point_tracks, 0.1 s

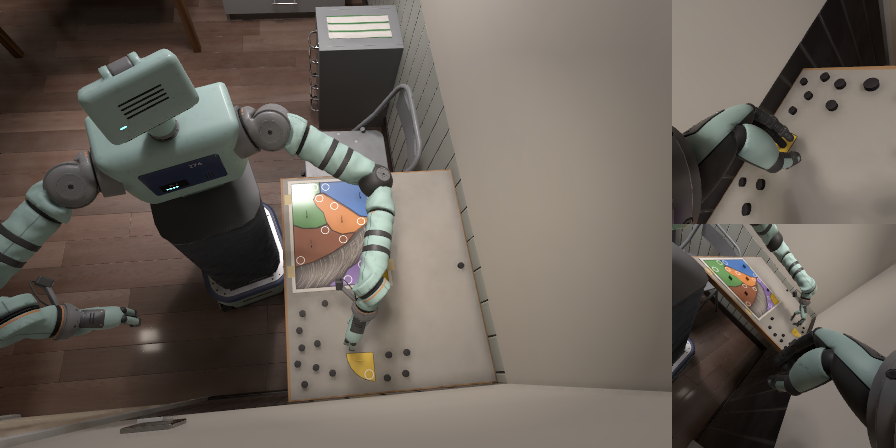R -449 205 817, -4 36 93, 99 -7 7, 15, tips 13 25 105, 18 53 105, 3 54 105. L 40 299 1041, -5 37 93, 24 -90 37, 16, tips 12 -25 104, 18 -53 106, 3 -53 105. Base. Camera 1137, 4 -36 -93
0: (93.2, 311.1, 0.705)
1: (115.5, 320.0, 0.816)
2: (132.7, 318.5, 0.818)
3: (0.013, 0.025, 0.105)
4: (0.018, 0.053, 0.105)
5: (0.003, 0.054, 0.105)
10: (353.9, 328.2, 0.930)
11: (351.2, 326.5, 1.048)
12: (348.2, 339.8, 1.035)
13: (0.012, -0.025, 0.104)
14: (0.018, -0.053, 0.106)
15: (0.003, -0.053, 0.105)
base: (0.000, 0.000, 0.000)

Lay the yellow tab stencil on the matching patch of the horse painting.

0: (93.0, 311.2, 0.705)
1: (115.5, 320.1, 0.816)
2: (132.6, 318.5, 0.819)
3: (0.013, 0.026, 0.104)
10: (360.3, 347.5, 0.921)
11: (356.0, 343.2, 1.039)
12: (355.7, 357.2, 1.026)
